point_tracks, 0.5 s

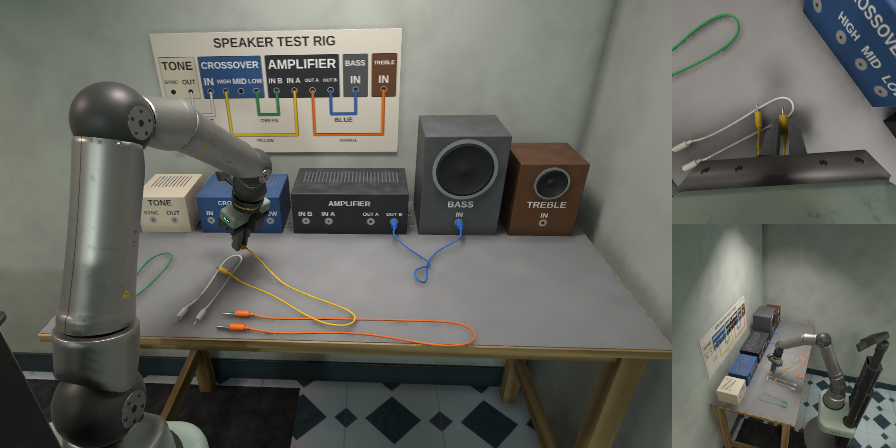R -226 45 1084, -26 72 64, 58 -42 70, 11. Base. Camera 1431, -3 -87 -49
0: (245.5, 203.8, 1.007)
1: (234.0, 245.0, 1.073)
2: (243.4, 239.2, 1.094)
base: (0.000, 0.000, 0.000)

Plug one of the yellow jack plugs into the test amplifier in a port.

0: (293.3, 194.4, 1.015)
1: (284.1, 229.7, 1.101)
2: (291.7, 227.3, 1.110)
